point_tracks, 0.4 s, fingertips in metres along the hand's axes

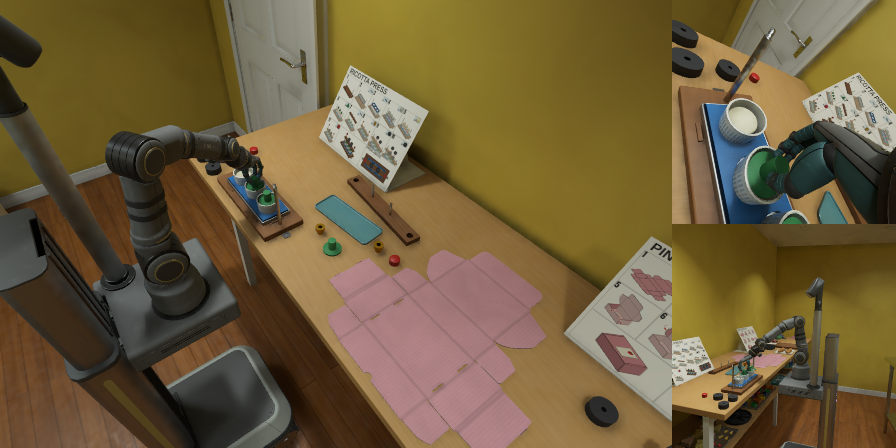R -264 -144 1281, 1 70 71, 42 -65 63, 17, tips 13 25 104, 20 54 105, 6 55 105. Base. Camera 1780, 0 -71 -71
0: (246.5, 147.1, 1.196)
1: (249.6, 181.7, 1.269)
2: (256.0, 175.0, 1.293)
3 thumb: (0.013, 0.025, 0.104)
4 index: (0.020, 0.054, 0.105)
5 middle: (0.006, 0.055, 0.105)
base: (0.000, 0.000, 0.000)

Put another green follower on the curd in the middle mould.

0: (246.4, 146.7, 1.195)
1: (249.5, 181.4, 1.268)
2: (256.1, 174.6, 1.292)
3 thumb: (0.013, 0.023, 0.104)
4 index: (0.020, 0.055, 0.105)
5 middle: (0.006, 0.056, 0.105)
